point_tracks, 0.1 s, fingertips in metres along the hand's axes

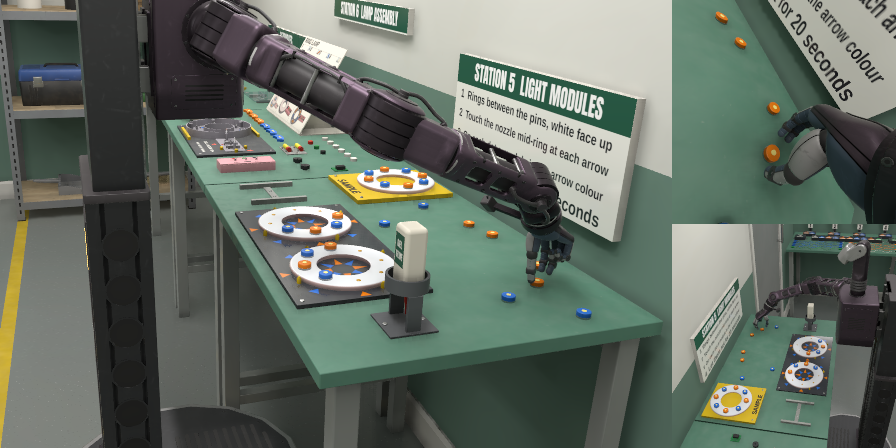R 353 83 1275, -4 94 34, 65 -24 72, 43, tips 12 11 104, 20 67 105, 5 66 105, -8 34 56, -18 33 50. Base. Camera 1303, 4 -94 -34
0: (547.4, 205.4, 1.234)
1: (529.8, 275.9, 1.252)
2: (545.9, 265.7, 1.297)
3 thumb: (0.012, 0.011, 0.104)
4 index: (0.020, 0.067, 0.105)
5 middle: (0.005, 0.066, 0.105)
6 ring: (-0.008, 0.034, 0.056)
7 little: (-0.018, 0.033, 0.050)
base: (0.000, 0.000, 0.000)

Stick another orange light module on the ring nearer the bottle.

0: (546.3, 208.7, 1.236)
1: (530.5, 278.0, 1.259)
2: (543.2, 269.9, 1.294)
3 thumb: (0.012, 0.023, 0.104)
4 index: (0.020, 0.055, 0.105)
5 middle: (0.005, 0.054, 0.105)
6 ring: (-0.008, 0.034, 0.055)
7 little: (-0.018, 0.033, 0.049)
